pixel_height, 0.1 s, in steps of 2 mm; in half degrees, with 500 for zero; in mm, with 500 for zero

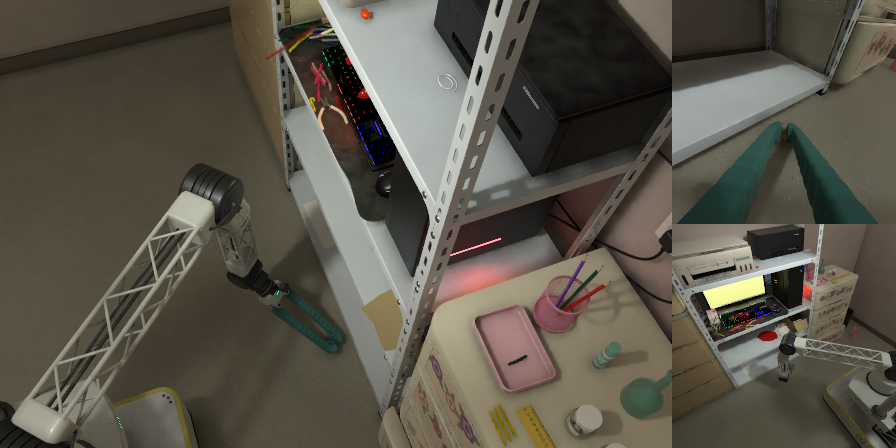R 30 2108 821, 69 64 -33, -42 -1 -91, 11. Camera 2138, 2 85 52, 100 -2 0

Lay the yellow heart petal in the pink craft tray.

R333340015500508500499
